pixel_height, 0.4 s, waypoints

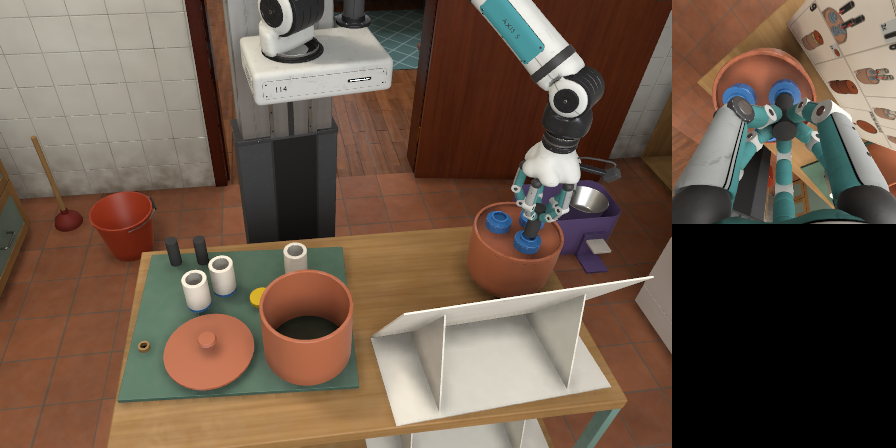R 401 692 808, 2 100 -1, -99 1 -15, 18, tips 0 -18 145, 17 -5 146, 10 14 145, -10 13 146, -16 -5 145. Base. Camera 922, 1 67 74, 100 -1 0

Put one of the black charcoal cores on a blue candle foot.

R535215216500500500507t500530477i458509461m477465462r525467464l540513462 B500500500
